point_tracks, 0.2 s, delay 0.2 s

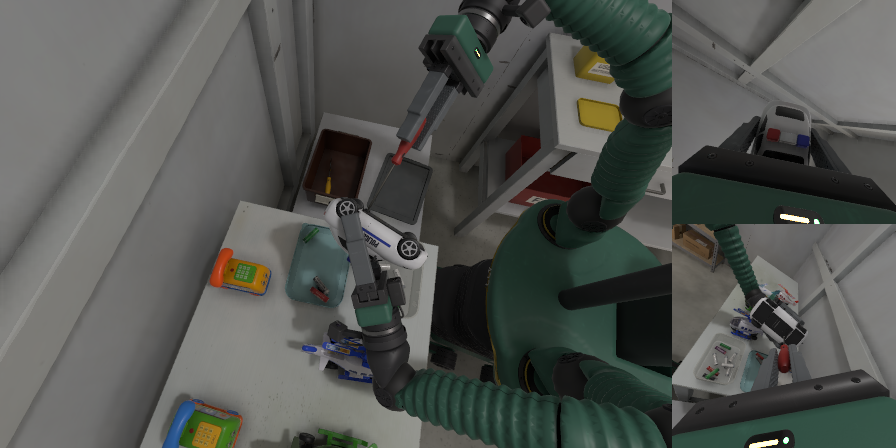R 112 -128 442, -49 85 18, -68 -24 -70, 19. L 30 -6 459, -24 -97 -3, -20 8 -98, 79. Base. Camera 734, 5 -39 -92
0: (457.4, 57.6, 0.421)
1: (418.0, 141.3, 0.456)
2: (404.7, 129.5, 0.429)
10: (373.4, 295.4, 0.463)
11: (349.9, 222.0, 0.411)
12: (359.1, 217.2, 0.507)
base: (0.000, 0.000, 0.000)

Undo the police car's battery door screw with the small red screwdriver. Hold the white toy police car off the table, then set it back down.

0: (454.2, 61.5, 0.423)
1: (412.4, 142.1, 0.451)
2: (405.4, 136.1, 0.437)
10: (373.9, 294.9, 0.463)
11: (351.2, 220.9, 0.415)
12: (359.4, 216.8, 0.502)
